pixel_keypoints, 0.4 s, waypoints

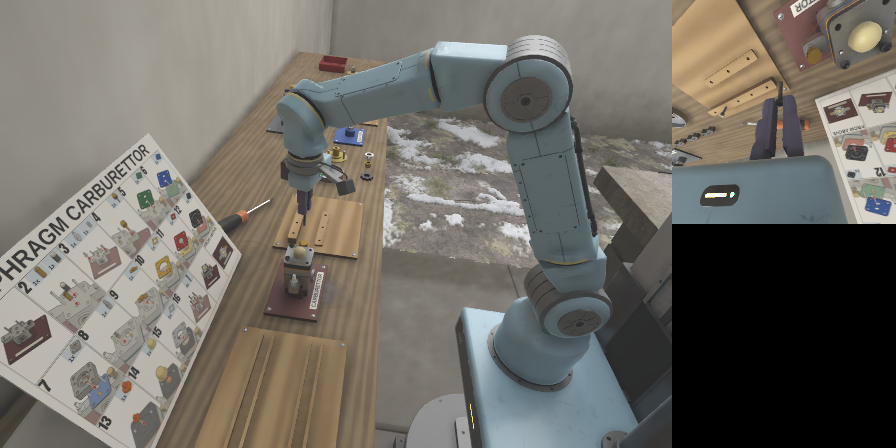R -63 -33 765, -8 79 61, -39 54 -75, 8. Camera 579, 8 -79 -60

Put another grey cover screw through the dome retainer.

R473420354473506366467516369
